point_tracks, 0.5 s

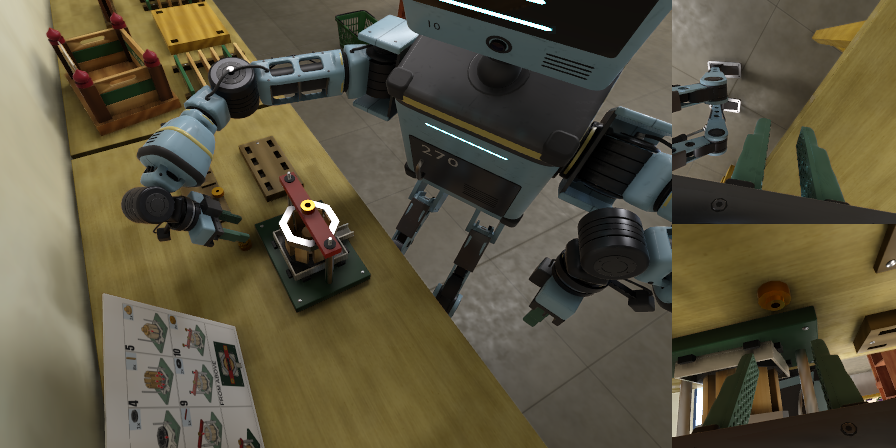R -221 10 837, 60 21 77, -44 -71 54, 47. L 346 152 635, -3 61 79, -68 56 -46, 24. Base. Camera 1566, 3 -61 -79
0: (190.4, 215.1, 0.745)
1: (242.5, 238.0, 0.819)
2: (233.7, 216.9, 0.855)
10: (572.7, 276.8, 0.540)
11: (529.4, 319.9, 0.625)
12: (540.5, 302.6, 0.645)
base: (0.000, 0.000, 0.000)

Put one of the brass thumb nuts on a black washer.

0: (191.8, 220.4, 0.756)
1: (243.8, 241.5, 0.830)
2: (234.9, 220.5, 0.866)
10: (572.8, 276.7, 0.540)
11: (529.5, 319.9, 0.625)
12: (540.6, 302.6, 0.645)
